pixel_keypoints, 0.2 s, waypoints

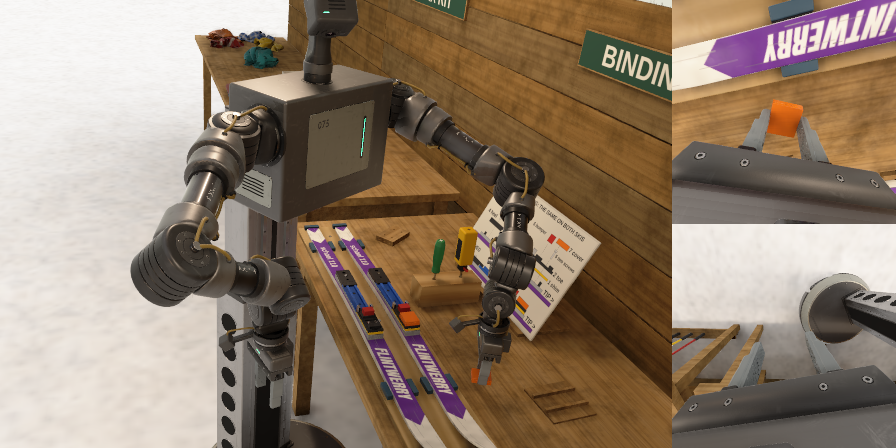R -137 335 1306, -8 90 44, -50 -42 76, 58. L 341 348 1516, -8 90 43, 16 -42 90, 38. Base. Camera 1836, 8 -90 -44

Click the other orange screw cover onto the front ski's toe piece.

R434674500 L630632518622687514618704521 B500500500
